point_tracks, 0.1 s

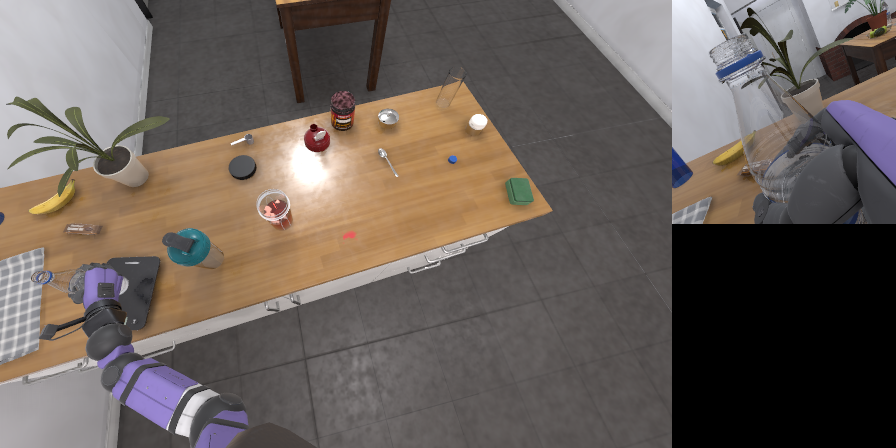R -682 145 640, -91 -3 42, 14 -96 24, 27, tips 21 22 120, 20 67 121, 6 62 124, -12 69 119, -28 72 108. Base. Head 26 69. Camera 781, 0 -36 -93
0: (101.2, 283.5, 0.589)
1: (75.1, 286.6, 0.634)
2: (82.2, 268.6, 0.645)
3: (0.021, 0.022, 0.120)
4: (0.020, 0.067, 0.121)
5: (0.006, 0.062, 0.124)
6: (-0.012, 0.069, 0.119)
7: (-0.028, 0.072, 0.108)
base: (0.000, 0.000, 0.000)
head: (0.451, 1.200)

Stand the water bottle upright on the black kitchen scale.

0: (103.9, 284.3, 0.594)
1: (79.1, 284.1, 0.640)
2: (83.9, 271.9, 0.648)
3: (0.021, 0.062, 0.103)
4: (0.020, 0.052, 0.118)
5: (0.005, 0.044, 0.116)
6: (-0.012, 0.064, 0.118)
7: (-0.028, 0.069, 0.108)
head: (0.449, 1.200)
